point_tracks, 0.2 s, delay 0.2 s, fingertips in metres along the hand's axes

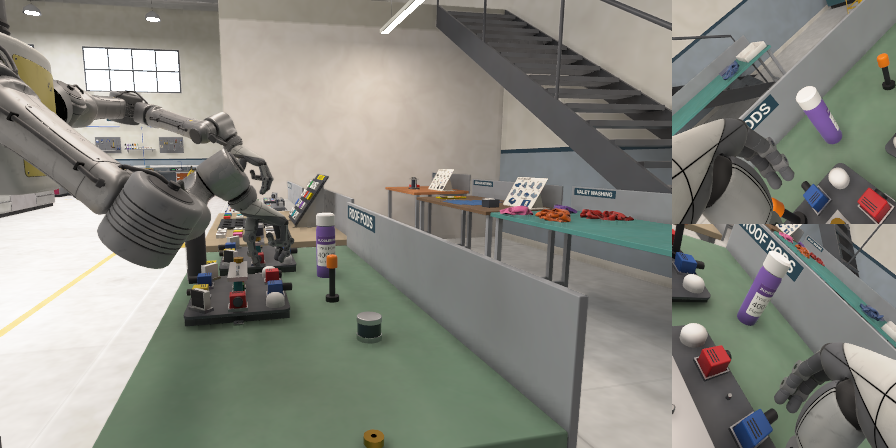R -161 79 1003, 1 99 16, 78 -11 62, 45, tips 14 20 134, 26 82 135, 7 82 135, -11 43 71. L -269 -111 1388, 0 99 15, -100 0 5, 45, tips 14 -20 134, 26 -81 136, 7 -82 136, -11 -43 71. Base. Camera 349, -1 -99 -15
0: (264.6, 205.8, 0.983)
1: (254.2, 258.8, 0.983)
2: (278.6, 254.3, 1.023)
3 thumb: (0.014, 0.020, 0.134)
4 index: (0.026, 0.082, 0.135)
5 middle: (0.007, 0.082, 0.135)
6 ring: (-0.011, 0.043, 0.071)
10: (250.9, 151.3, 1.370)
11: (242.3, 188.7, 1.389)
12: (262.0, 188.7, 1.386)
13 thumb: (0.014, -0.020, 0.134)
14 index: (0.026, -0.081, 0.136)
15 middle: (0.007, -0.082, 0.136)
16 ring: (-0.011, -0.043, 0.071)
base: (0.000, 0.000, 0.000)

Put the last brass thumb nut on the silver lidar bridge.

0: (286.0, 213.2, 0.901)
1: (274.9, 271.3, 0.898)
2: (299.7, 265.6, 0.942)
10: (251.0, 151.2, 1.370)
11: (242.4, 188.7, 1.389)
12: (262.1, 188.6, 1.387)
13 thumb: (0.013, -0.020, 0.135)
14 index: (0.026, -0.082, 0.136)
15 middle: (0.008, -0.082, 0.135)
16 ring: (-0.011, -0.044, 0.070)
